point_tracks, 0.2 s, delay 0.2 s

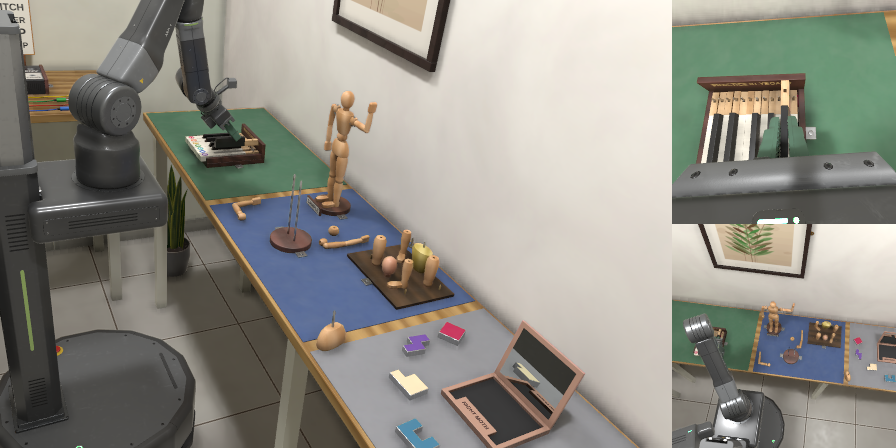R -303 -267 1870, 41 56 72, 53 49 -69, 10. Base. Camera 799, 13 -87 -48
0: (211.7, 106.2, 1.784)
1: (231.8, 132.1, 1.880)
2: (235.9, 136.0, 1.860)
base: (0.000, 0.000, 0.000)

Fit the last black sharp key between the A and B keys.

0: (211.6, 107.2, 1.785)
1: (232.4, 133.7, 1.878)
2: (235.2, 136.3, 1.864)
